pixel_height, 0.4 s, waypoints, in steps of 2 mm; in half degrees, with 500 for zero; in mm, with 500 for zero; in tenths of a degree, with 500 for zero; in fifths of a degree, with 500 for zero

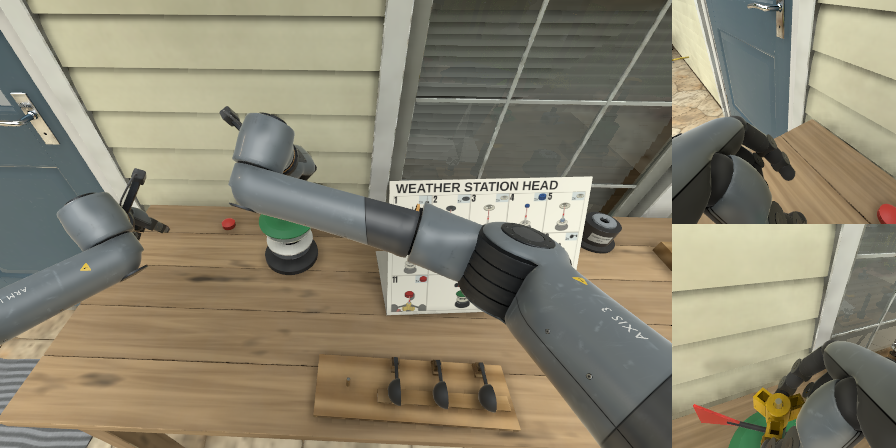R -117 392 541, -41 86 30, 69 8 71, 20, tips 16 21 123, 26 70 125, 6 45 63, -14 43 56. L -397 479 492, 28 82 50, 92 -9 -37, 17, tips 17 -23 123, 26 -70 125, 6 -44 75, -13 -40 67. Base. Head 5 44. Camera 1402, 0 69 72, 100 0 0

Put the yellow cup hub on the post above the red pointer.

R280182502500500500485t504513498i499486497m500500500r500500500 L154225462500500500499t500500500i499501500m500500499r500500500 B500500500
